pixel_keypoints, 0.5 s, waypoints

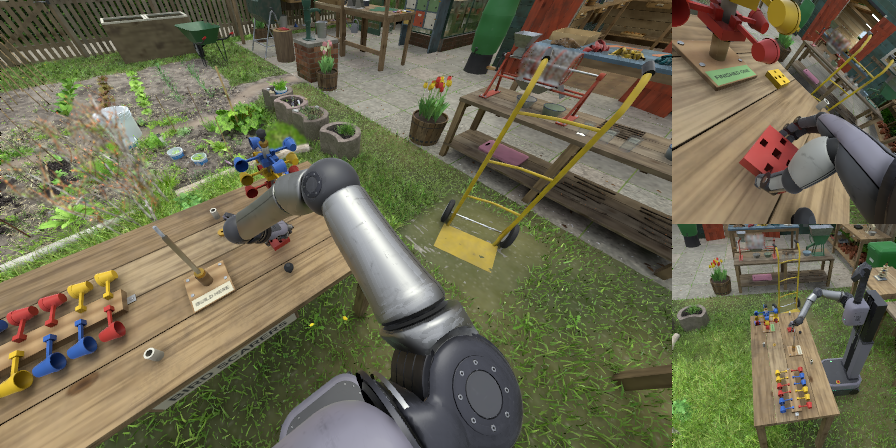R -188 44 724, -14 51 85, 74 -51 43, 53, tips 13 5 105, 20 71 105, 5 71 105, -8 34 48. Base. Head -33 50. Camera 646, 0 -64 -77

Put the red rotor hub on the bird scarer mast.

R435481469430520476446505470t501515499i499491500m500492499r500502498 E501500
